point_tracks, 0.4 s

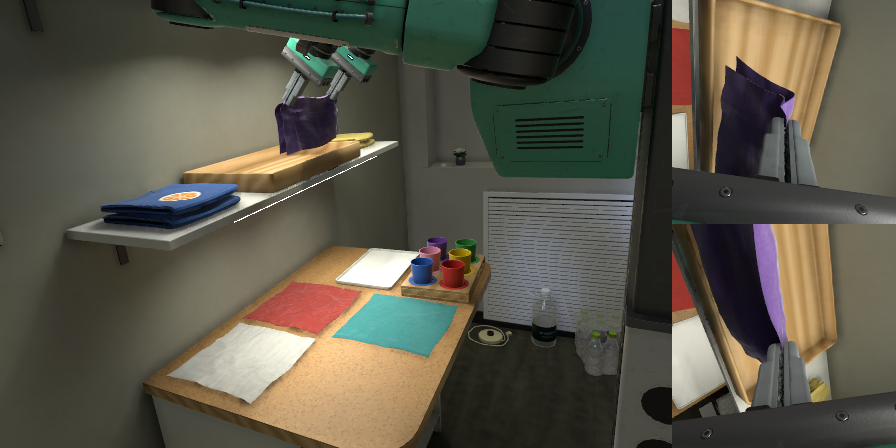R -8 -334 1150, -51 67 54, -72 -68 17, 2. L -103 -277 993, -51 67 54, -72 -68 16, 2. Base. Camera 601, -10 -95 -30
0: (357.0, 51.4, 1.084)
1: (335.1, 95.2, 1.148)
2: (328.9, 89.8, 1.151)
10: (315.1, 50.1, 0.928)
11: (285.1, 94.6, 0.994)
12: (292.1, 100.8, 0.991)
base: (0.000, 0.000, 0.000)

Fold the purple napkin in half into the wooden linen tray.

0: (341.0, 56.9, 1.124)
1: (318.8, 97.5, 1.189)
2: (313.6, 92.4, 1.192)
10: (298.0, 56.6, 0.968)
11: (269.1, 97.3, 1.035)
12: (274.9, 103.2, 1.033)
